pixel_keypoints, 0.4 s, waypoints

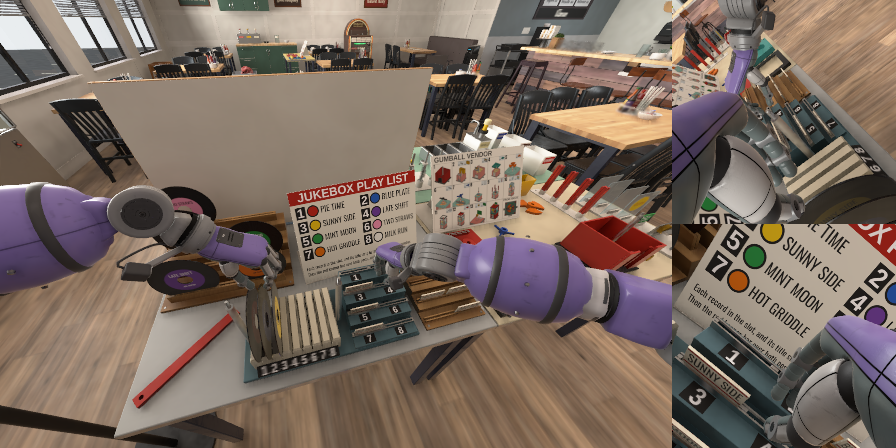R 127 138 592, 0 73 69, -38 -64 67, 16, tips 15 33 124, 21 63 126, 4 64 126, -12 63 122. L -154 117 446, 5 73 68, -98 15 -9, 17, tips 15 -30 125, 21 -62 126, 4 -62 125, -12 -62 122. Base. Head 6 42. Camera 640, 0 -74 -67

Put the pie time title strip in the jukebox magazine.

R597526515587578517581565508t500500500i500500500m500498499r500499500 L356497567375563546390553565t500499500i500500500m500501500r500500500 B500500500 E500500
